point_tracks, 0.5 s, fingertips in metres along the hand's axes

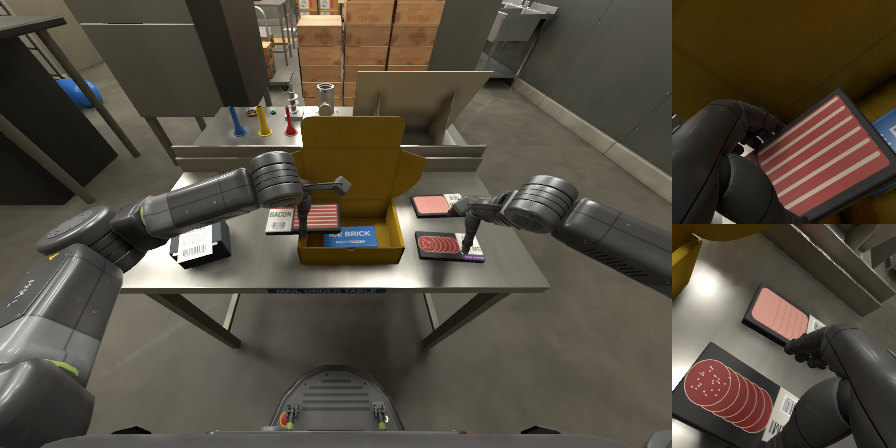R 312 15 570, 0 65 76, 6 -76 65, 96, tips 15 -12 123, 21 106 124, 4 106 125, -13 107 122, -28 104 102. L -77 -19 561, 0 65 76, 1 76 -65, 91, tips 16 6 124, 21 -99 125, 4 -99 126, -13 -99 121, -28 -95 107. Base. Head 0 47. Camera 528, 0 -65 -76
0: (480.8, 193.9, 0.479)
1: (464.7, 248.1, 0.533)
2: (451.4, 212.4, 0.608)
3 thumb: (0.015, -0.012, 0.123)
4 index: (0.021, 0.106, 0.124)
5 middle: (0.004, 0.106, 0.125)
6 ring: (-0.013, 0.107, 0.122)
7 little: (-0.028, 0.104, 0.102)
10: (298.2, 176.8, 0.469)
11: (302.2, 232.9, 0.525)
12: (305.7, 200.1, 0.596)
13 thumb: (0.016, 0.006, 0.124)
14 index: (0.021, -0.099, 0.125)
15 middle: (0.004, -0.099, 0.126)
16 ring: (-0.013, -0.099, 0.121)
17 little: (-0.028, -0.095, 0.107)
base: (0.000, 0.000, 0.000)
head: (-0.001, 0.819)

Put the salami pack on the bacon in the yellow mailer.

0: (481.2, 193.9, 0.478)
1: (465.0, 248.1, 0.533)
2: (451.6, 212.4, 0.607)
10: (349.9, 173.8, 0.471)
11: (348.5, 227.6, 0.531)
12: (346.9, 199.5, 0.594)
13 thumb: (0.016, -0.011, 0.126)
14 index: (0.021, -0.091, 0.127)
15 middle: (0.005, -0.093, 0.126)
16 ring: (-0.012, -0.097, 0.122)
head: (0.001, 0.817)
